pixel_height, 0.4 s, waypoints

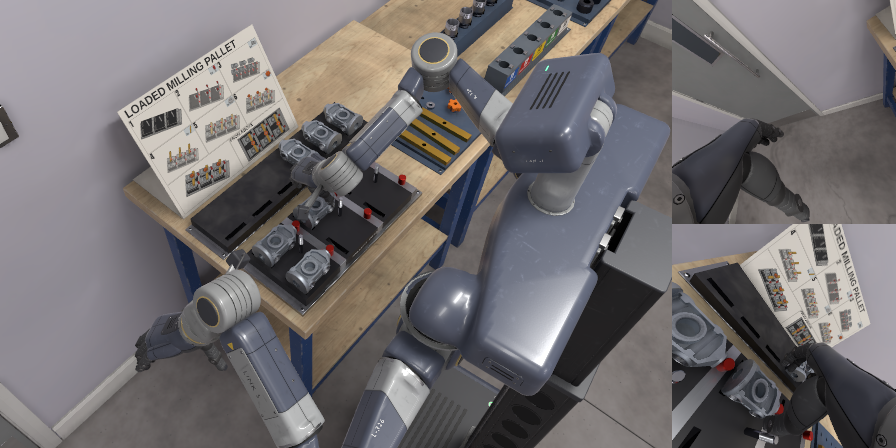R -13 1118 905, 22 94 27, -77 0 64, 75, tips 15 1 124, 24 91 126, 6 91 126, -10 40 62, -22 40 57. L -212 943 412, 7 99 -13, 97 -10 -24, 96, tips 15 12 123, 21 -106 124, 4 -106 125, -13 -107 122, -28 -104 102. Base. Camera 1215, 3 81 59, 100 -3 0

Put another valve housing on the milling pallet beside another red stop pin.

R309169117500452500501t501499500m500500500r500500504l500500502 L186356271500500500500 B500500500
